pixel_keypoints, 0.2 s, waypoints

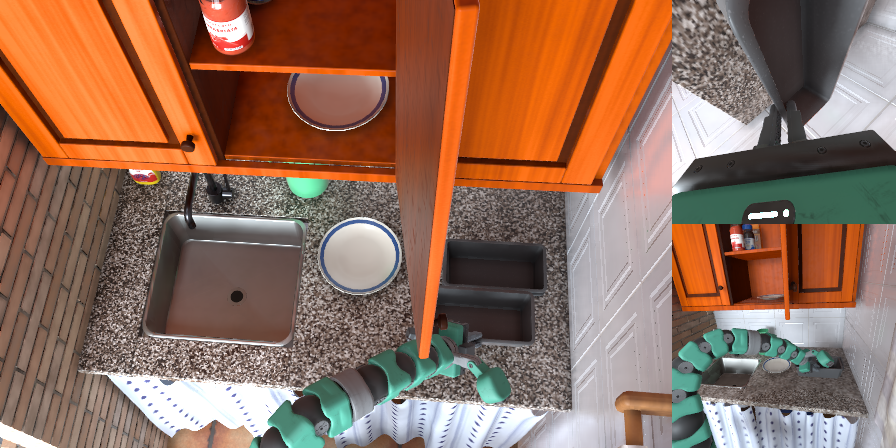R 312 259 1709, 65 -8 75, 4 -99 -14, 10. Camera 1844, -7 -43 -90

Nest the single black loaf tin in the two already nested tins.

R615653512644643510645631511
